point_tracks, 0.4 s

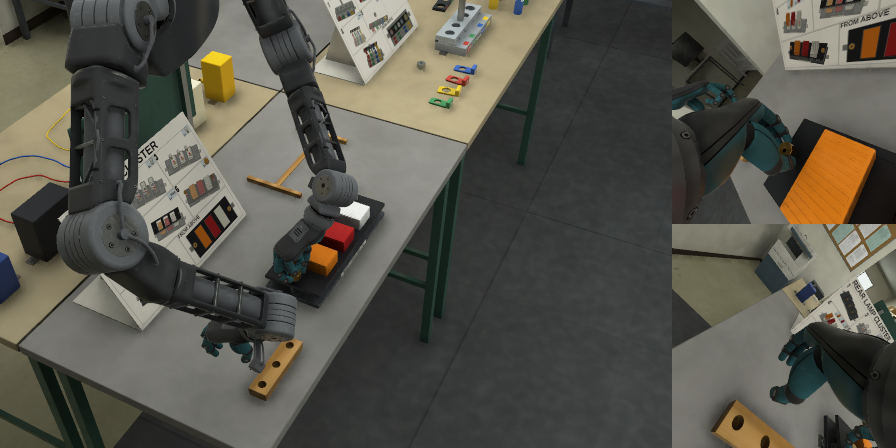R -205 251 1511, 1 56 83, -93 -29 21, 44, tips 15 17 124, 24 77 125, 6 77 125, -10 40 66. L -92 105 1696, 3 76 65, 84 -37 39, 19, tips 15 -27 124, 24 -61 125, 6 -62 125, -10 -43 56. Base. Camera 1280, 0 -74 -67
0: (221.6, 324.1, 1.412)
1: (244.7, 357.5, 1.505)
2: (214.8, 346.7, 1.518)
3: (0.015, 0.017, 0.124)
4: (0.024, 0.077, 0.125)
5: (0.006, 0.077, 0.125)
6: (-0.010, 0.040, 0.066)
10: (289.2, 229.8, 1.617)
11: (300.8, 267.6, 1.703)
12: (285.2, 274.8, 1.688)
13: (0.015, -0.027, 0.124)
14: (0.024, -0.061, 0.125)
15: (0.006, -0.062, 0.125)
16: (-0.010, -0.043, 0.056)
base: (0.000, 0.000, 0.000)

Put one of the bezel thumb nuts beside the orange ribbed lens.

0: (221.2, 324.1, 1.412)
1: (244.3, 357.4, 1.505)
2: (214.5, 346.7, 1.518)
3: (0.015, 0.018, 0.124)
4: (0.024, 0.076, 0.125)
6: (-0.010, 0.040, 0.065)
10: (288.3, 226.7, 1.612)
11: (302.1, 263.7, 1.700)
12: (282.0, 272.9, 1.680)
13: (0.016, -0.020, 0.125)
14: (0.024, -0.070, 0.125)
15: (0.006, -0.071, 0.125)
16: (-0.010, -0.043, 0.057)
